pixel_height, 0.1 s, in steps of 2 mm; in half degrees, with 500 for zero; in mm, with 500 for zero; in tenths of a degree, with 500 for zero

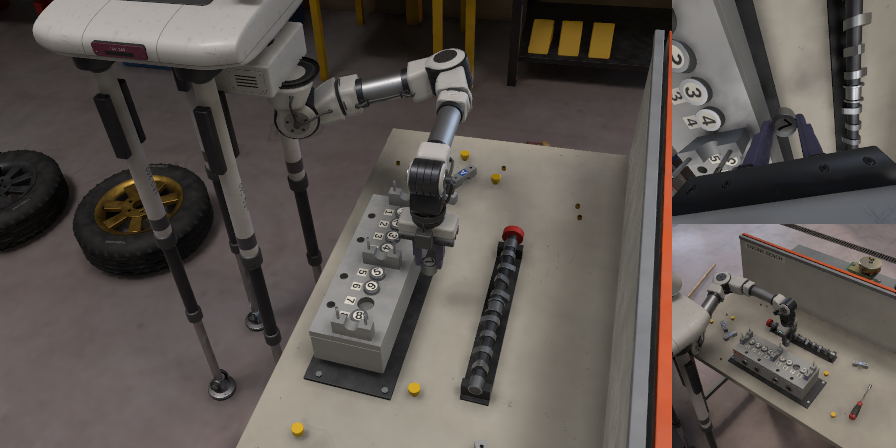R 80 1039 990, 0 100 1, 94 0 -34, 33. Base. Camera 1997, -7 68 73, 99 11 0

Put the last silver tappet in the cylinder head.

R411257496500500500489 B500500500
